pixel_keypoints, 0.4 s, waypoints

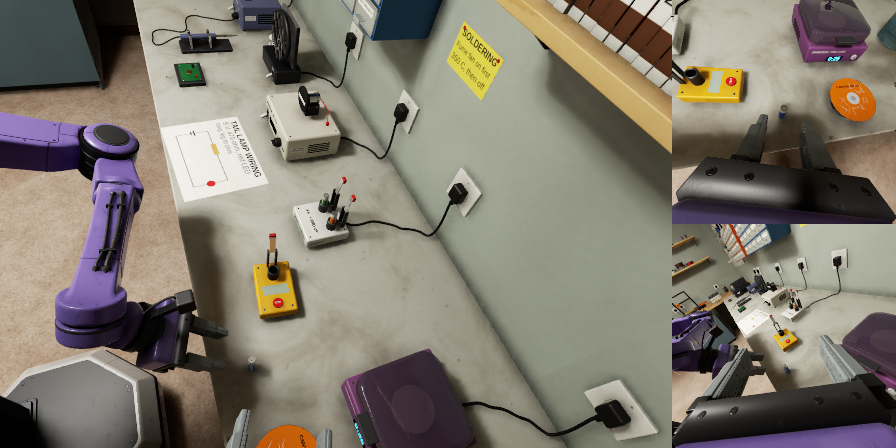R -63 253 467, 2 -58 81, 91 34 22, 94. L -202 211 653, 57 45 69, 7 81 -58, 45. Camera 783, 17 -59 -79

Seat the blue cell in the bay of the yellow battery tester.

R431917499 L321663524380719521384662520
